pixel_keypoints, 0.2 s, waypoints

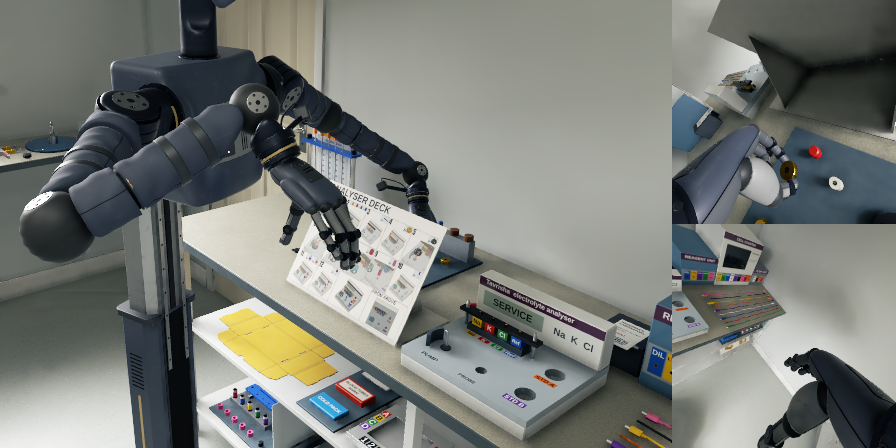R -25 34 1041, -3 92 38, 86 22 -46, 96, tips 15 -12 123, 21 106 124, 4 106 125, -13 107 122, -28 104 102. L 221 78 1964, -3 92 38, -15 -38 91, 12, tips 15 -27 124, 16 -64 125, 6 -45 63, -10 -42 56, -22 -42 51. Base. Camera 894, 3 -92 -39

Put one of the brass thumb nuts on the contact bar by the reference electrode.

R483419498449520498515548498t500500500 L580481498577539496579543501t502479494i503520493m500500500r501501501l500500500 B500500386
